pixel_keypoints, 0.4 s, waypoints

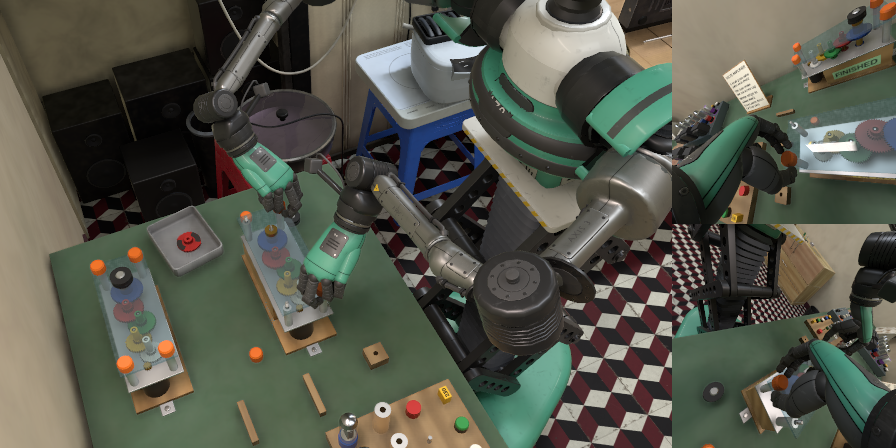R -106 -38 1249, 0 64 77, 84 42 -35, 27, tips 15 26 124, 24 68 126, 6 68 125, -9 40 66, -21 39 59. L -22 106 1130, 0 63 78, 61 -61 50, 27, tips 15 -26 124, 24 -68 125, 6 -68 125, -9 -40 66, -21 -39 59. Base. Camera 1085, 0 -63 -77

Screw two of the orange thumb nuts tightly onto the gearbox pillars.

R438401499432468494453470505t500504500i500494500m500495500r500500500l500500499 L485527502489579501484607501t500496500i500505500m500505500r500500500l500500499 B500500500
